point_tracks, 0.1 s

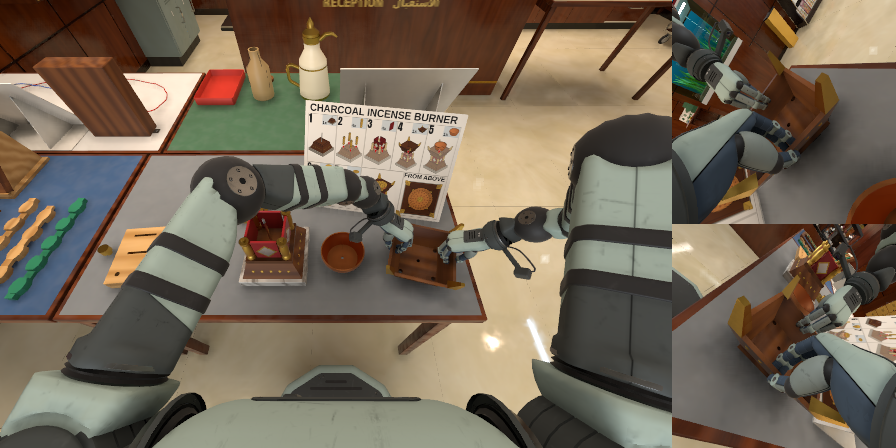R 291 90 666, 0 57 82, -97 -21 14, 5, tips 13 31 104, 19 48 105, 6 49 106, -8 34 49. L 153 61 687, 1 56 83, -97 -21 16, 5, tips 13 -31 104, 19 -48 106, 5 -49 105, -8 -33 50. Base. Head 0 55. Camera 657, 0 -57 -83
0: (470.2, 233.2, 0.567)
1: (455.0, 259.6, 0.664)
2: (445.0, 257.3, 0.668)
3: (0.013, 0.031, 0.104)
4: (0.019, 0.048, 0.105)
5: (0.006, 0.049, 0.106)
6: (-0.008, 0.034, 0.049)
10: (402.5, 220.1, 0.588)
11: (388.7, 245.3, 0.689)
12: (398.1, 247.4, 0.685)
13: (0.013, -0.031, 0.104)
14: (0.019, -0.048, 0.106)
15: (0.005, -0.049, 0.105)
16: (-0.008, -0.033, 0.050)
base: (0.000, 0.000, 0.000)
head: (0.002, 0.966)

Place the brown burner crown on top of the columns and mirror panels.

0: (473.1, 224.6, 0.542)
1: (456.3, 253.2, 0.640)
2: (447.9, 251.4, 0.642)
3: (0.015, 0.051, 0.096)
4: (0.018, 0.039, 0.102)
5: (0.005, 0.037, 0.100)
6: (-0.008, 0.035, 0.047)
10: (402.9, 211.6, 0.563)
11: (388.9, 239.4, 0.663)
12: (396.9, 241.1, 0.660)
13: (0.015, -0.051, 0.096)
14: (0.018, -0.036, 0.102)
15: (0.004, -0.039, 0.100)
16: (-0.008, -0.033, 0.049)
head: (0.000, 0.965)
